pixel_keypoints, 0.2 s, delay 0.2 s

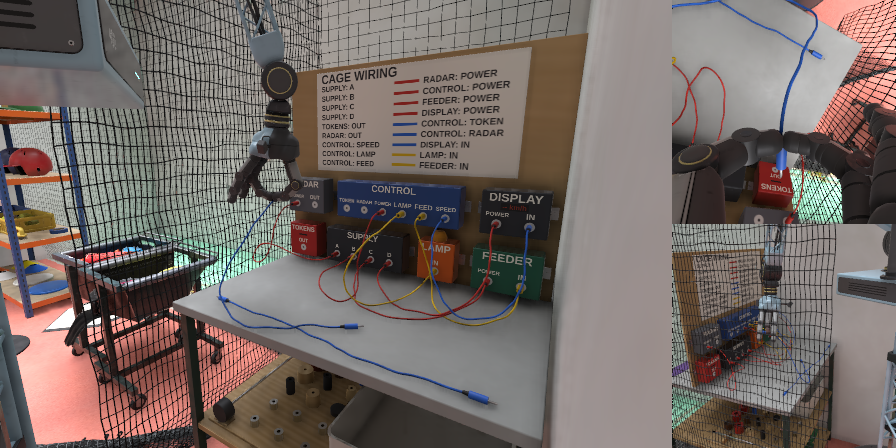R -160 -62 898, -11 95 30, -97 -17 18, 0, tips 0 -13 158, 30 94 177, 0 8 161, -30 95 176. Base. Camera 390, 0 -98 -22

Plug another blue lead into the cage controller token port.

R470417566474486559465484566t500511493i500500500m500480487r500500500 B500500500
